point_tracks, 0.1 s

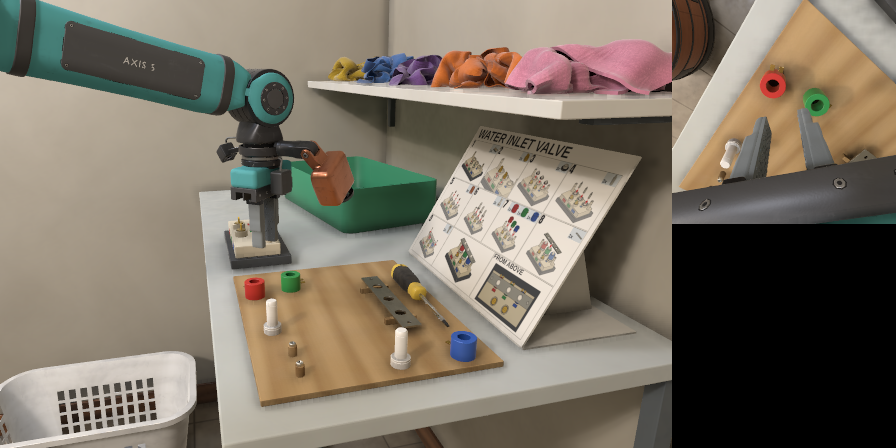R -116 21 859, 0 96 29, 42 -26 87, 28. Camera 376, -1 -96 -28
0: (261.1, 163.7, 0.825)
1: (256.3, 240.1, 0.838)
2: (271.9, 231.9, 0.880)

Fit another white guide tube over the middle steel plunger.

0: (263.1, 177.1, 0.759)
1: (258.0, 260.0, 0.772)
2: (274.8, 250.1, 0.813)
